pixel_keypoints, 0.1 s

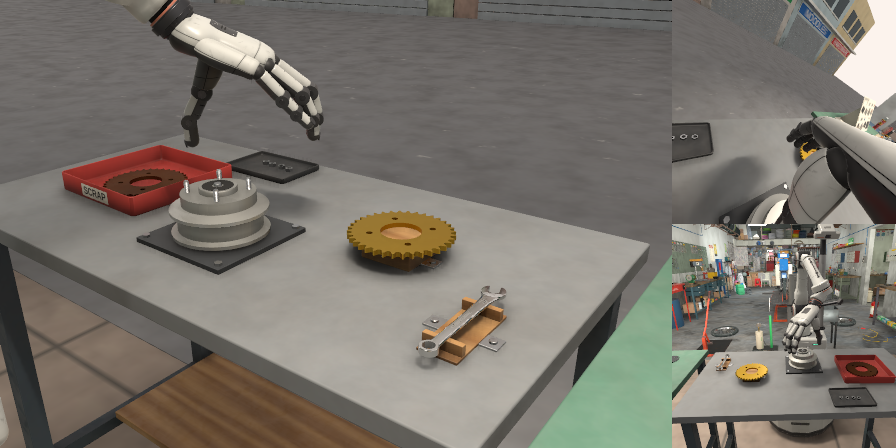R -129 -139 1019, 9 88 47, 99 -11 1, 136, tips 21 -26 169, 30 159 171, 6 160 172, -18 161 167, -39 155 141. Base. Camera 409, -1 -92 -39

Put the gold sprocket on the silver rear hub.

R430257472391385472493367470t500500500i500501501m500500500r500500500l500502498 B500500500
